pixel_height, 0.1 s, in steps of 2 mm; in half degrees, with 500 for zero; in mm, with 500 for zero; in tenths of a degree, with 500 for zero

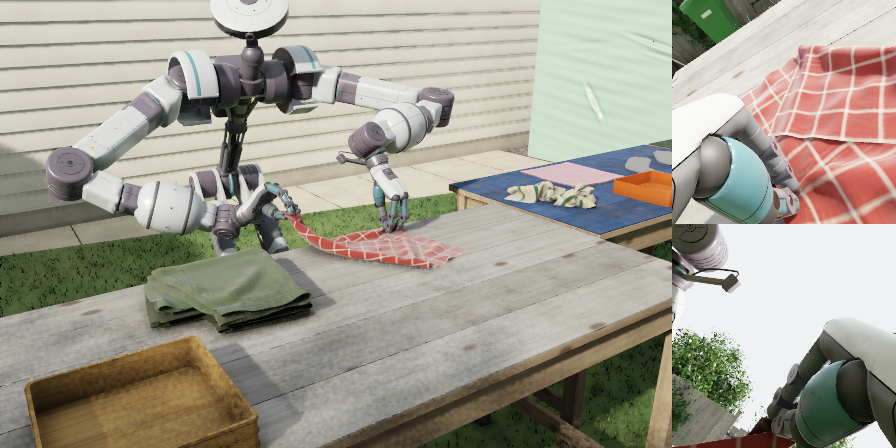R -125 493 1511, 71 17 -68, 24 -97 1, 0, tips 20 51 153, 31 61 154, 6 62 155. L 139 563 1582, -1 100 1, -66 -2 75, 0, tips 21 -47 154, 29 -64 155, 6 -62 155. Base. Camera 1383, -1 33 94, 100 2 0

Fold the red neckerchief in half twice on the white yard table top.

R292211445500500500500t505531486i497480491m501490495 L388226409500500500500t504466485i499521490m501512494
